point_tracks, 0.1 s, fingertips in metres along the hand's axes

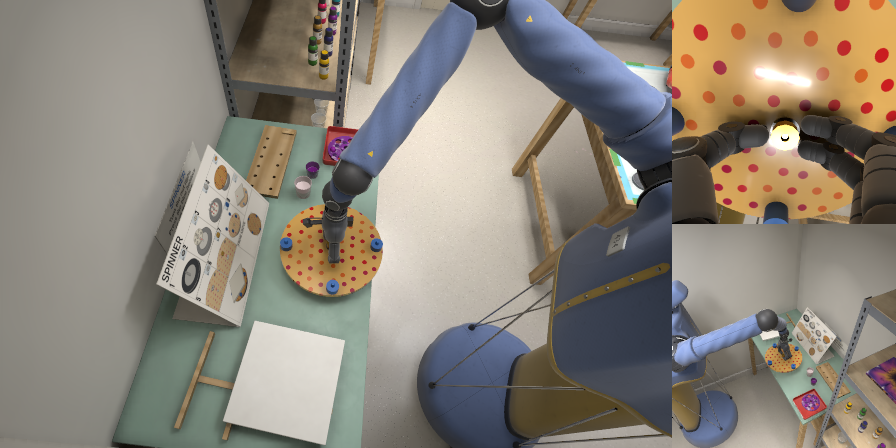R -12 65 1188, -6 52 85, -5 -86 51, 32, tips 0 -28 158, 15 27 160, -15 26 160. Base. Camera 1114, 6 -52 -85
0: (333.2, 224.1, 1.085)
1: (331.2, 252.4, 1.174)
2: (330.5, 237.2, 1.201)
3 thumb: (0.000, -0.028, 0.158)
4 index: (0.015, 0.027, 0.160)
5 middle: (-0.015, 0.026, 0.160)
base: (0.000, 0.000, 0.000)

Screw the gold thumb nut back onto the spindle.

0: (333.6, 224.0, 1.085)
1: (334.9, 250.9, 1.177)
2: (327.3, 238.6, 1.197)
3 thumb: (0.000, -0.022, 0.158)
4 index: (0.015, 0.022, 0.160)
5 middle: (-0.015, 0.020, 0.160)
